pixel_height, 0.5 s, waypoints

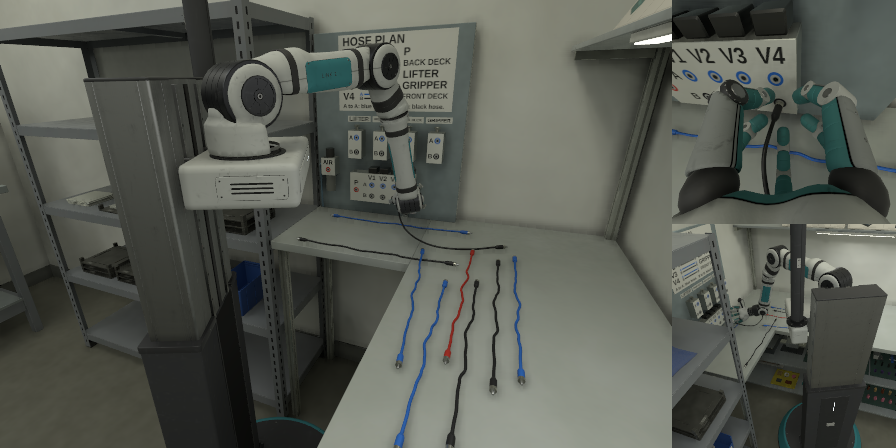R 254 421 1291, 17 27 95, 45 83 -31, 46, tips 0 -31 146, 29 -9 146, 18 25 146, -19 25 146, -29 -9 146. Base. Camera 530, -1 37 93, 100 2 0

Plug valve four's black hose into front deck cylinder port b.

R411195129496505504499t500500500i500500500m500499500r501500500l500500500 B500500500
